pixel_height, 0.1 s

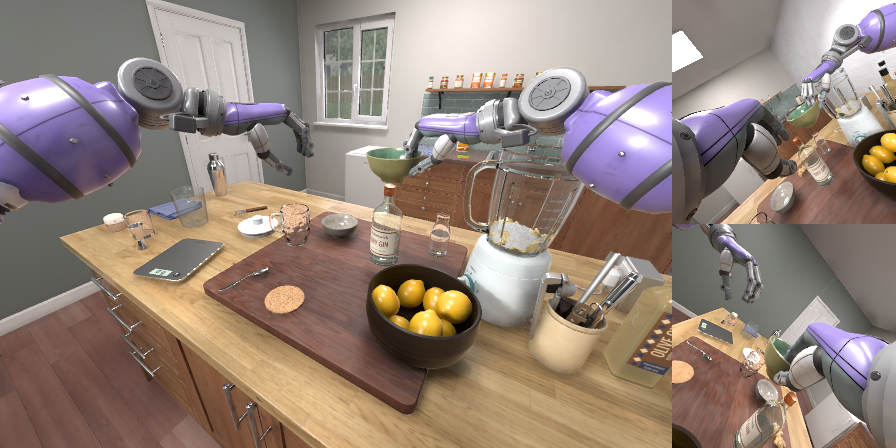R 148 124 504, -32 86 41, -67 -51 54, 0, tips 17 39 124, 20 54 126, 4 52 125, -12 55 121. L -72 102 477, 47 83 31, -69 56 -45, 34, tips 15 -22 124, 21 -71 125, 4 -71 125, -12 -72 122. Head 2 26. Camera 479, 0 44 90, 100 0 0

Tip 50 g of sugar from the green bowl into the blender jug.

R385180329495490508500t503535481i500477489m500491495r500497498 L295158377500500500501t500500500i500500500m500500500r500500500 E499500
